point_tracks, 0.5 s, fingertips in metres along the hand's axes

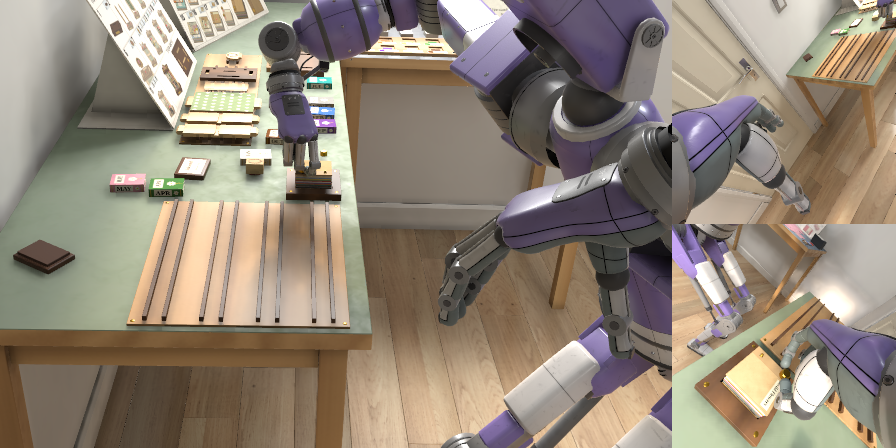R -61 -90 1455, -4 87 49, 29 48 -83, 6, tips 15 32 106, 22 62 108, 7 44 70, -10 42 62. L 149 69 609, -4 86 50, 90 25 -36, 96, tips 15 12 123, 21 -106 124, 4 -106 125, -13 -107 122. Base. Camera 676, 4 -87 -49
0: (301.8, 106.6, 1.397)
1: (298.2, 168.0, 1.466)
2: (302.1, 174.5, 1.444)
3 thumb: (0.015, 0.032, 0.106)
4 index: (0.022, 0.062, 0.108)
5 middle: (0.007, 0.044, 0.070)
6 ring: (-0.010, 0.042, 0.062)
10: (568.6, 170.0, 0.549)
11: (619.7, 341.6, 0.588)
12: (462.9, 294.8, 0.630)
13 thumb: (0.015, 0.012, 0.123)
14 index: (0.021, -0.106, 0.124)
15 middle: (0.004, -0.106, 0.125)
16 ring: (-0.013, -0.107, 0.122)
base: (0.000, 0.000, 0.000)

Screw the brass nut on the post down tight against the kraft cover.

0: (301.9, 106.6, 1.396)
1: (298.7, 168.8, 1.463)
2: (301.7, 173.7, 1.447)
3 thumb: (0.014, 0.044, 0.103)
4 index: (0.023, 0.048, 0.104)
5 middle: (0.007, 0.044, 0.069)
6 ring: (-0.010, 0.042, 0.061)
